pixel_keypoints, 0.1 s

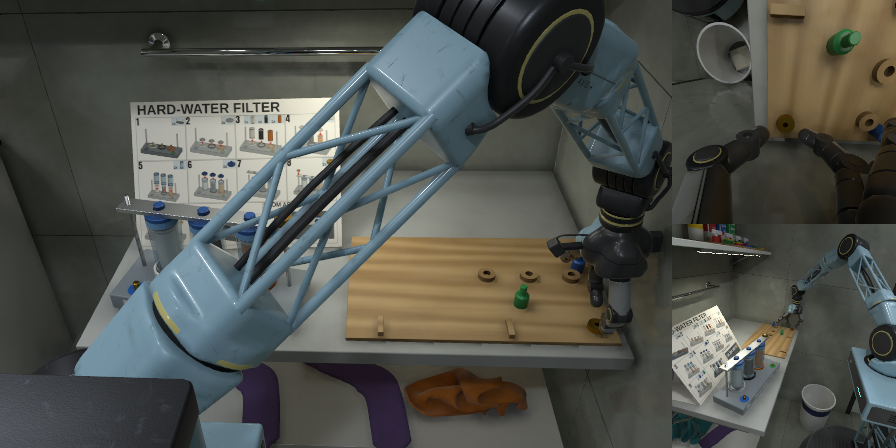R 440 139 1027, 10 81 58, 6 -58 81, 38, tips 0 -32 176, 30 124 157, 0 29 178, -30 124 157. Base. Camera 780, -3 -81 -58

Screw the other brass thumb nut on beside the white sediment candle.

R773552511767654511757618510t500500500i500500500m500500500r500500500 B500500500
